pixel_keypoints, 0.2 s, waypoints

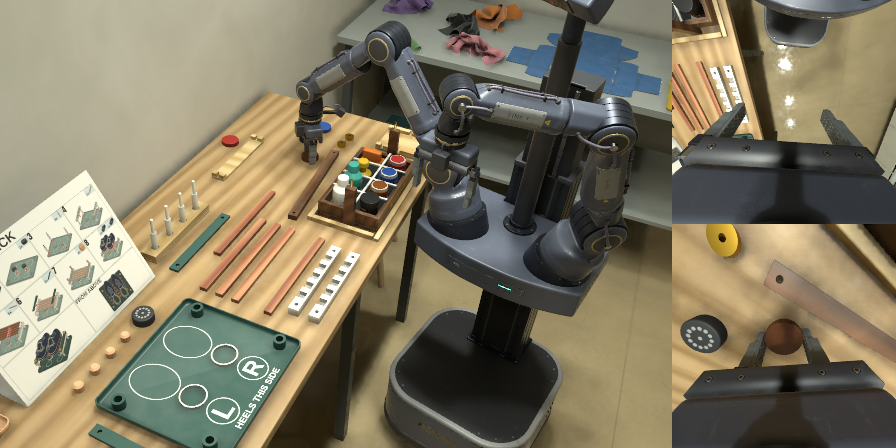R -79 -208 2098, -4 78 63, 26 62 -74, 51. L 222 -70 1462, -5 78 63, 81 40 -43, 110. Base. Camera 1175, 5 -78 -63

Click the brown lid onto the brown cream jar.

R477329488474374487479390490 L612377500631467500578432500 B500500500
